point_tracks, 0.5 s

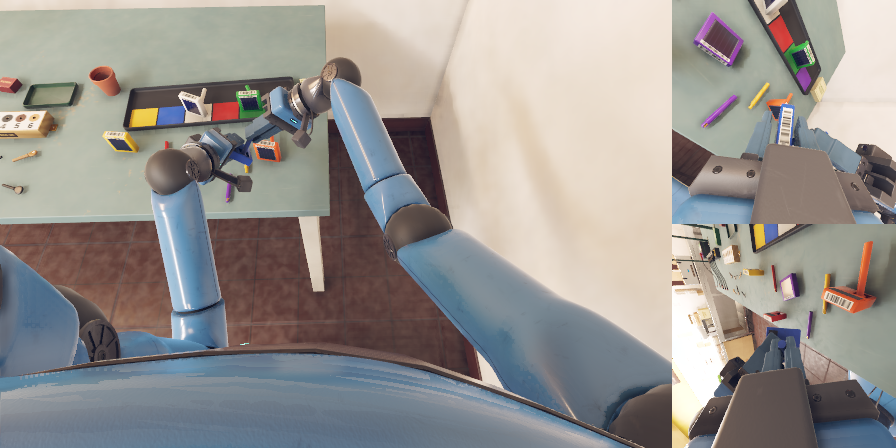R -173 -190 745, -81 30 50, 56 18 81, 9. L -223 -163 753, 14 -38 92, 61 -69 -38, 34. Camera 733, 0 -45 -89
0: (296.2, 106.1, 0.685)
1: (247.9, 130.1, 0.733)
2: (258.1, 135.4, 0.756)
10: (203.2, 158.3, 0.643)
11: (236.8, 136.6, 0.743)
12: (224.0, 156.3, 0.764)

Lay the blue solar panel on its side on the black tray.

0: (296.2, 106.2, 0.686)
1: (246.0, 129.1, 0.730)
2: (260.0, 136.4, 0.761)
10: (203.1, 157.8, 0.643)
11: (233.8, 140.6, 0.747)
12: (226.7, 151.6, 0.759)
